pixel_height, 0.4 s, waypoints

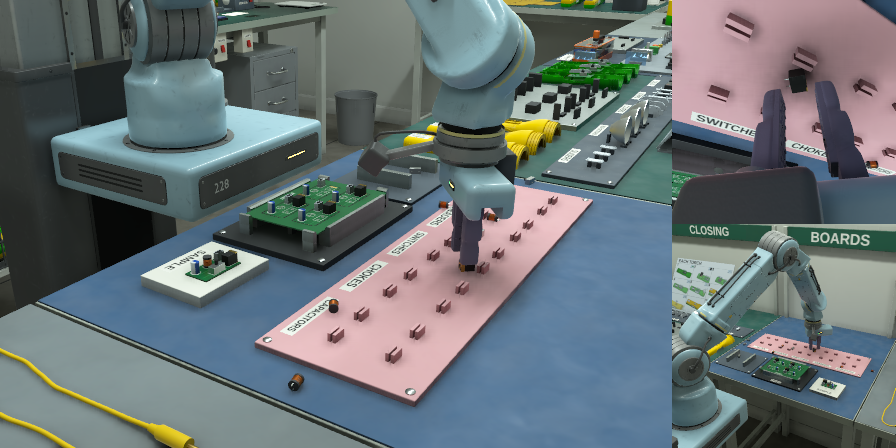R 128 292 662, 0 100 1, 12 1 -99, 21. Base. Camera 319, 0 38 92, 100 0 0

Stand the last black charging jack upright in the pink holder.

R459252014498501500501
